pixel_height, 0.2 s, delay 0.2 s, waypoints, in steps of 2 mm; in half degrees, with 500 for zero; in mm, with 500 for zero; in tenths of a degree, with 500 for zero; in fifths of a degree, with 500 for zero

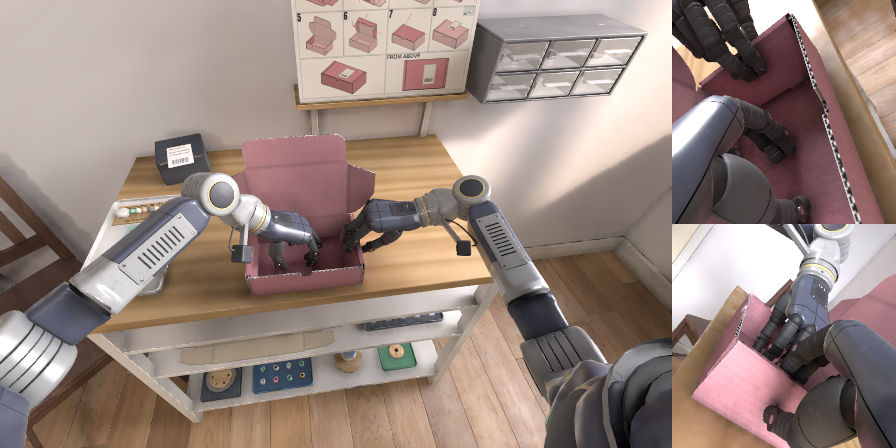R 42 511 427, -58 81 -2, -81 -58 -12, 14, tips 16 33 123, 23 61 126, 6 62 125, -10 43 58, -22 41 52. L -83 537 410, -1 100 4, -95 0 -31, 38, tips 15 -20 125, 24 -73 126, 6 -73 125, -10 -40 66, -21 -39 59. Base. Head -14 46. Camera 1335, 0 72 69, 100 0 0

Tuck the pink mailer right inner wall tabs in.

R355243415498499517486t503529488i498485494m500485493r500500499l501500501 L295263395500500501483t501494499i500503499m500500500r500501499l500500500 B500500500
